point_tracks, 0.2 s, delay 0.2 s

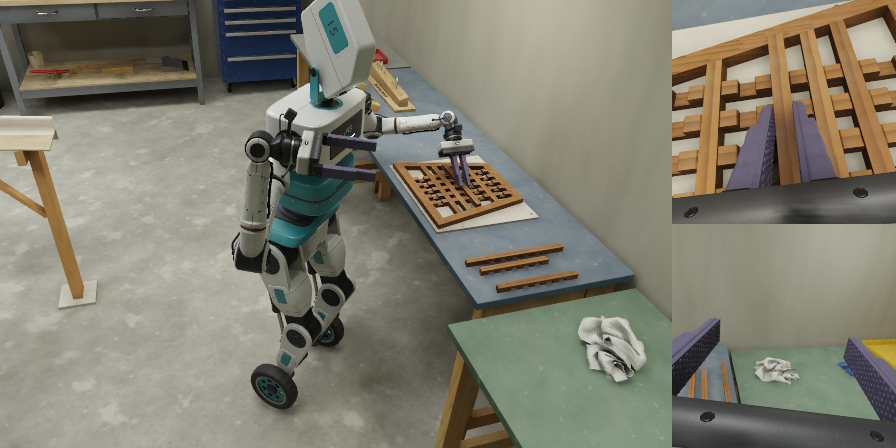R 81 -147 1303, 99 12 1, -6 59 -81, 128. L 479 -151 2109, 18 96 -20, -96 13 -24, 19. Base. Camera 1130, 4 -81 -58
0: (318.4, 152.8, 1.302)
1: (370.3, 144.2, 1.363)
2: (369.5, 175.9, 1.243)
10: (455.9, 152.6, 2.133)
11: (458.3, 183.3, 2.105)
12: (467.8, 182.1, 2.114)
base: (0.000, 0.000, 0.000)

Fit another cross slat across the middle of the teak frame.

0: (318.3, 152.7, 1.302)
1: (370.3, 144.1, 1.363)
2: (369.4, 175.9, 1.243)
10: (455.5, 153.9, 2.137)
11: (460.2, 184.3, 2.111)
12: (465.1, 183.7, 2.116)
